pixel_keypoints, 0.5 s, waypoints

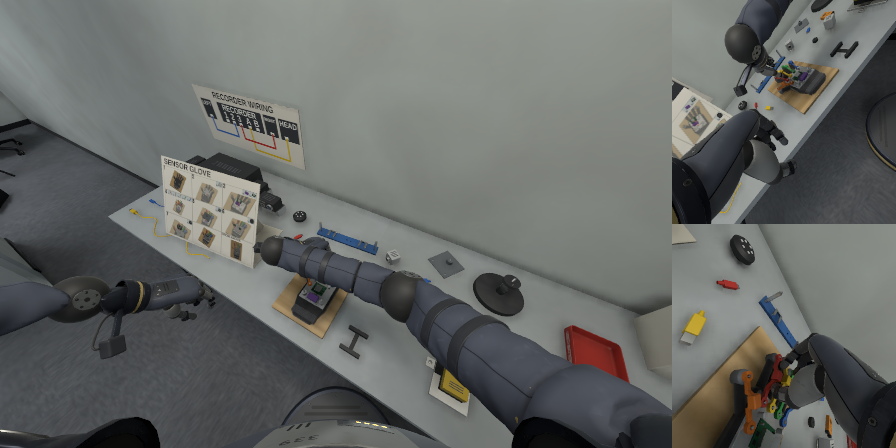R -50 125 734, 35 70 62, 39 -72 58, 15, tips 15 26 124, 15 68 125, 6 43 70, -10 41 64, -22 40 57. L -330 211 547, 0 67 74, -77 48 -43, 14, tips 15 -27 124, 16 -67 126, 6 -44 74, -10 -40 66, -21 -39 59. Base. Head 0 48. Camera 690, 0 -67 -74

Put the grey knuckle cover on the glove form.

R467510468482553475485543468t500500500i500500500m500500503r500499502l501500502 L339594500360633503371621497t500500500i500501500m500500500r500500500l499500499 B500500500
